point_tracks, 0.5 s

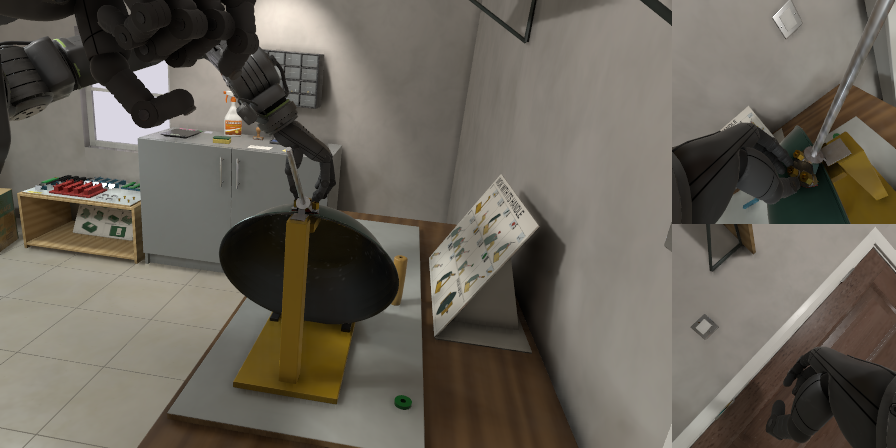R -63 -65 257, 57 80 18, 81 -51 -30, 11, tips 14 23 91, 14 56 92, 5 36 62, -8 34 55, -17 33 50. L -44 -44 789, -8 94 33, -100 -7 -4, 13, tips 13 -27 104, 17 -52 106, 3 -52 105, -10 -52 103, -24 -54 92. Base. Camera 538, 8 -94 -33
0: (57.2, -118.9, 0.235)
1: (191.2, 113.8, 0.262)
2: (235.1, 79.2, 0.253)
3: (0.014, 0.023, 0.091)
4: (0.014, 0.056, 0.092)
5: (0.005, 0.036, 0.062)
6: (-0.008, 0.034, 0.055)
7: (-0.017, 0.033, 0.050)
10: (311.7, 118.8, 0.750)
11: (296.6, 194.7, 0.788)
12: (317.2, 196.2, 0.790)
13: (0.013, -0.027, 0.104)
14: (0.017, -0.052, 0.106)
15: (0.003, -0.052, 0.105)
16: (-0.010, -0.052, 0.103)
17: (-0.024, -0.054, 0.092)
base: (0.000, 0.000, 0.000)

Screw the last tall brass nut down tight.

0: (56.9, -119.1, 0.236)
1: (190.9, 113.4, 0.262)
2: (234.8, 78.6, 0.253)
4: (0.015, 0.055, 0.092)
7: (-0.018, 0.033, 0.050)
10: (311.9, 119.2, 0.750)
11: (300.2, 195.3, 0.788)
12: (313.7, 196.3, 0.789)
13: (0.013, -0.032, 0.104)
14: (0.017, -0.046, 0.106)
15: (0.003, -0.044, 0.105)
16: (-0.010, -0.044, 0.102)
17: (-0.023, -0.047, 0.092)
